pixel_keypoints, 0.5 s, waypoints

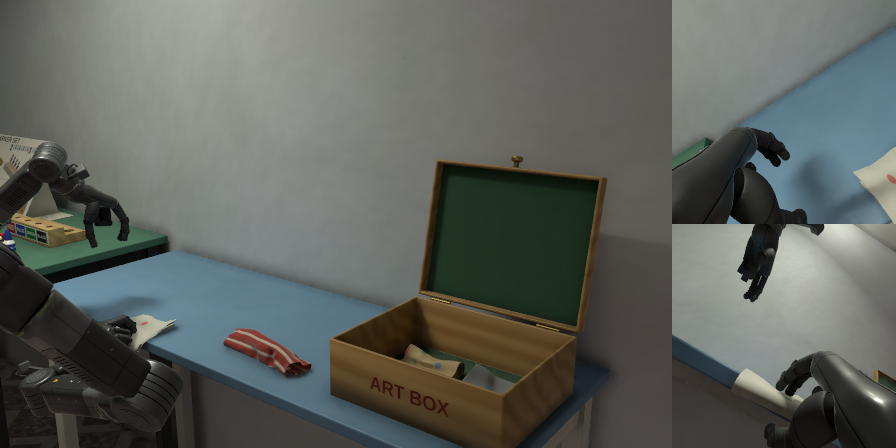R -463 258 1550, 45 19 87, 25 -96 8, 40, tips 15 19 124, 23 74 126, 6 75 126, -10 40 67, -21 39 60. L -536 35 1662, 11 98 16, -64 20 -74, 60, tips 15 -9 124, 24 -84 125, 6 -84 125, -10 -40 66, -22 -39 60. Base. Camera 615, -1 -97 -25

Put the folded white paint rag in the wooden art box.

R248668499287683500292655498t500508500i500488499m500489499r500500500l500500500 L264445500t500500500i500500500m500500500r500500500l500500500
